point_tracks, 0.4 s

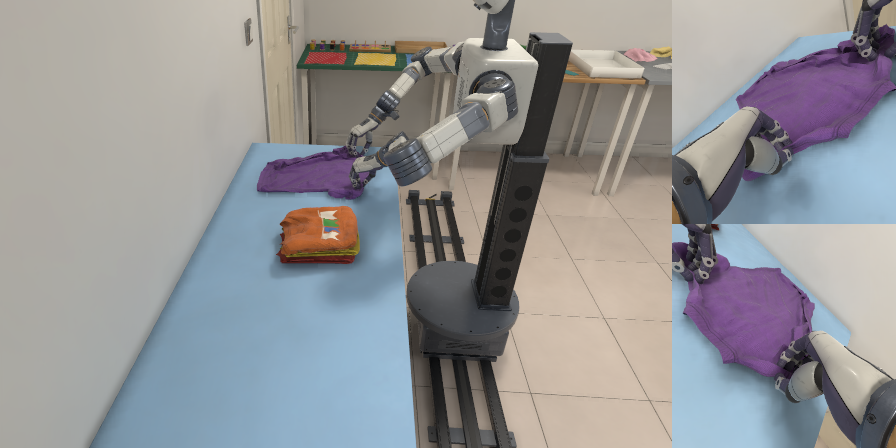R 93 -273 1879, -8 90 42, -93 9 -35, 10, tips 16 39 121, 21 62 124, 4 66 124, -13 64 121, -28 67 109. L 90 -140 1676, -11 74 66, 94 30 -18, 0, tips 16 -42 122, 21 -56 125, 4 -56 124, -12 -52 122, -28 -54 109. Base. Camera 816, 1 -84 -55
0: (361.9, 122.4, 1.828)
1: (362.3, 152.8, 1.884)
2: (355.3, 153.0, 1.874)
3: (0.016, 0.039, 0.121)
4: (0.021, 0.062, 0.124)
5: (0.004, 0.066, 0.124)
6: (-0.013, 0.064, 0.121)
7: (-0.028, 0.067, 0.109)
10: (366.1, 153.6, 1.597)
11: (363.5, 183.4, 1.674)
12: (358.1, 181.7, 1.678)
13: (0.016, -0.042, 0.122)
14: (0.021, -0.056, 0.125)
15: (0.004, -0.056, 0.124)
16: (-0.012, -0.052, 0.122)
17: (-0.028, -0.054, 0.109)
base: (0.000, 0.000, 0.000)

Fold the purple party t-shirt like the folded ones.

0: (362.1, 122.6, 1.829)
1: (360.1, 153.1, 1.882)
2: (355.4, 153.1, 1.874)
3: (0.016, 0.045, 0.119)
4: (0.021, 0.057, 0.123)
5: (0.004, 0.062, 0.124)
6: (-0.013, 0.061, 0.121)
7: (-0.028, 0.063, 0.109)
10: (366.0, 153.9, 1.598)
11: (363.4, 183.7, 1.675)
12: (358.0, 182.0, 1.678)
13: (0.017, -0.052, 0.118)
14: (0.020, -0.048, 0.122)
15: (0.004, -0.053, 0.123)
16: (-0.012, -0.053, 0.122)
